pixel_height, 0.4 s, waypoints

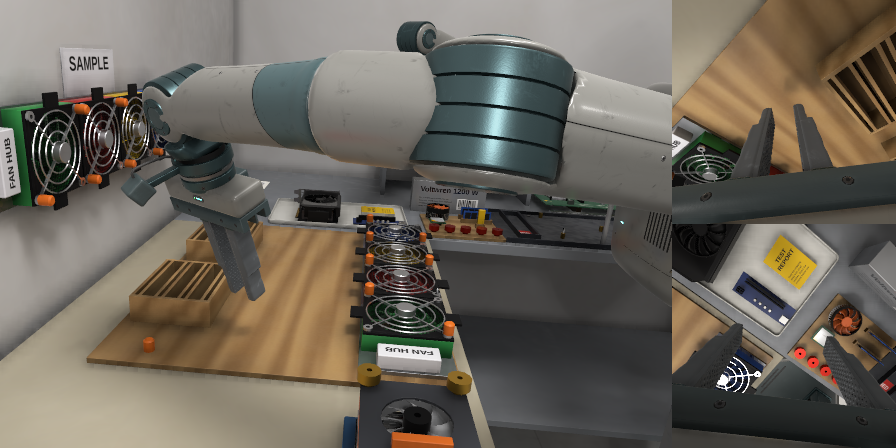R 174 209 1229, 0 100 0, 90 0 45, 100. L -104 300 654, 22 94 27, -79 1 61, 25. Base. Camera 385, 2 30 95, 100 -6 0

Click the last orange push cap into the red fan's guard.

R404154175500500500501 L144304072499452501500 B500500500
